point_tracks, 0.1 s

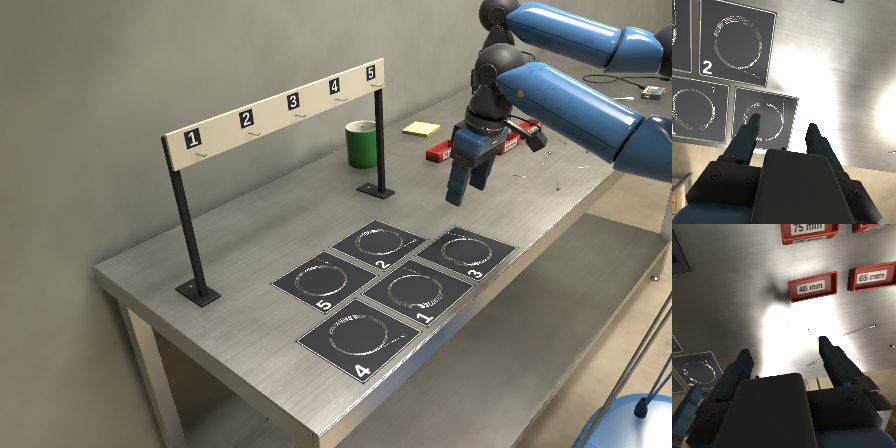R 325 -207 1168, 7 87 49, 67 -41 62, 94. L 231 -62 991, -8 78 62, 69 -40 60, 66. Base. Camera 553, -7 -87 -49
0: (494.8, 66.2, 1.109)
1: (477.0, 132.4, 1.133)
2: (504.0, 116.0, 1.204)
10: (482.2, 128.1, 0.916)
11: (478.4, 179.5, 1.017)
12: (451.9, 197.3, 0.965)
base: (0.000, 0.000, 0.000)

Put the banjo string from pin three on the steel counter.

0: (494.6, 66.1, 1.109)
1: (476.9, 132.3, 1.133)
2: (503.8, 115.9, 1.204)
10: (488.0, 121.8, 0.905)
11: (485.2, 171.0, 1.015)
12: (450.7, 193.8, 0.948)
